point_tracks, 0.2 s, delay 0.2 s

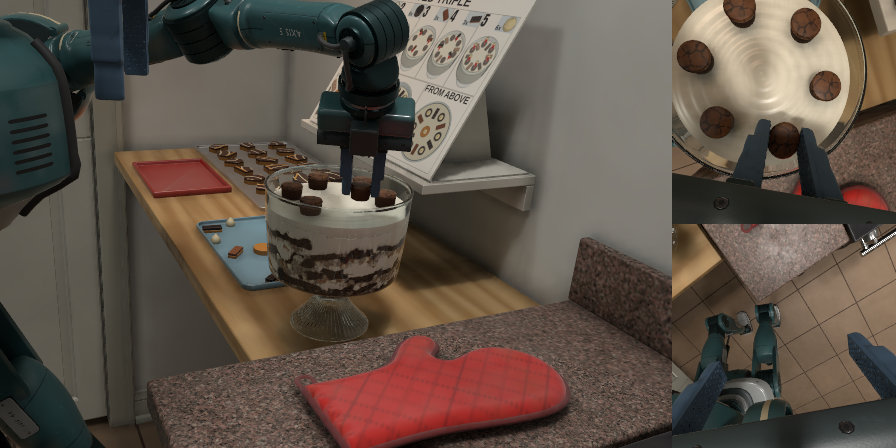R -177 -127 573, -7 93 35, 10 36 -93, 110. L 32 -50 874, -3 74 67, 99 9 -5, 25. Camera 487, 7 -94 -35
0: (117.2, -86.3, 0.531)
1: (136.4, 59.7, 0.634)
2: (107.4, 83.9, 0.513)
10: (366.4, 103.0, 0.793)
11: (378.1, 185.2, 0.873)
12: (342.5, 182.1, 0.875)

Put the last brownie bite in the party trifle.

0: (117.5, -86.4, 0.531)
1: (136.6, 59.6, 0.634)
2: (107.7, 83.8, 0.513)
10: (365.0, 124.5, 0.803)
11: (376.7, 204.0, 0.883)
12: (342.0, 201.0, 0.885)
